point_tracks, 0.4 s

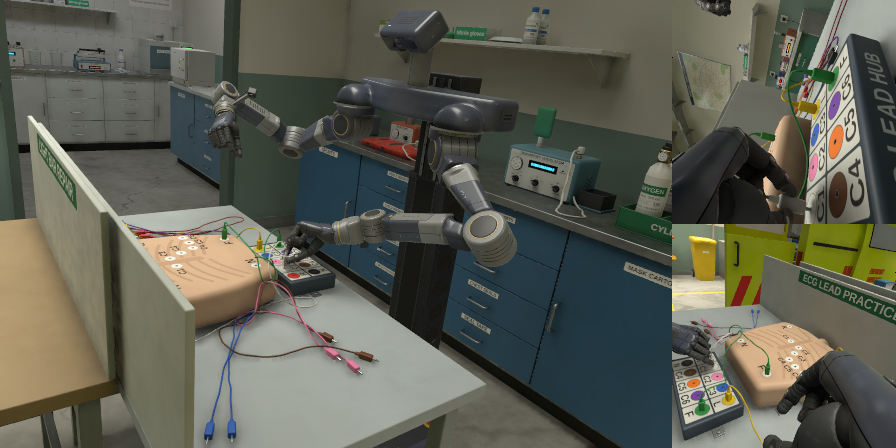R -295 -211 1540, 35 94 0, -23 9 -97, 11, tips 15 28 124, 15 65 125, 7 44 74, -10 40 66, -21 39 59. L -121 85 1320, -70 71 -8, 67 63 -39, 0, tips 6 -36 123, 18 -55 126, 6 -45 63, -10 -43 56, -22 -42 51. Base. Camera 590, 10 -94 -33
0: (221.2, 114.1, 1.539)
1: (237.8, 152.1, 1.555)
2: (233.4, 151.7, 1.525)
3: (0.015, 0.028, 0.124)
4: (0.015, 0.065, 0.125)
5: (0.007, 0.044, 0.074)
6: (-0.010, 0.040, 0.066)
7: (-0.021, 0.039, 0.059)
10: (320.6, 223.1, 1.329)
11: (289.9, 259.0, 1.316)
12: (284.9, 253.9, 1.324)
13: (0.006, -0.036, 0.123)
14: (0.018, -0.055, 0.126)
15: (0.006, -0.045, 0.063)
16: (-0.010, -0.043, 0.056)
17: (-0.022, -0.042, 0.051)
base: (0.000, 0.000, 0.000)

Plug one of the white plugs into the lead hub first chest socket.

0: (221.1, 114.1, 1.539)
1: (237.7, 152.2, 1.555)
2: (233.2, 151.8, 1.524)
10: (320.8, 228.4, 1.330)
11: (289.8, 264.2, 1.317)
12: (284.9, 259.0, 1.325)
13: (0.015, -0.059, 0.115)
14: (0.021, -0.030, 0.113)
15: (0.006, -0.044, 0.063)
